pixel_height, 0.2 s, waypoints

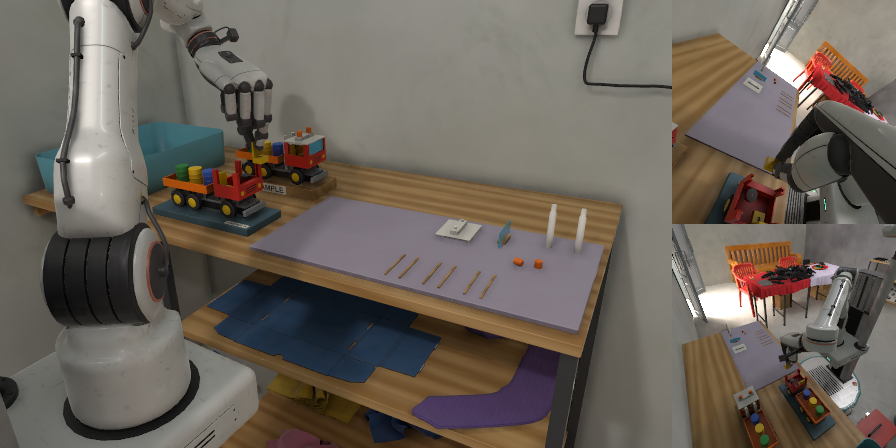R -176 278 1075, 5 100 -5, 79 -7 -60, 0, tips 21 57 176, 23 77 179, 9 64 89, -14 60 80, -31 60 73. Base. Camera 465, -1 40 92, 100 3 0

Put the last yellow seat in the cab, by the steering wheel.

R236130199501498500500t502515495i502484494m500500500r500500500l501499500 B500501500
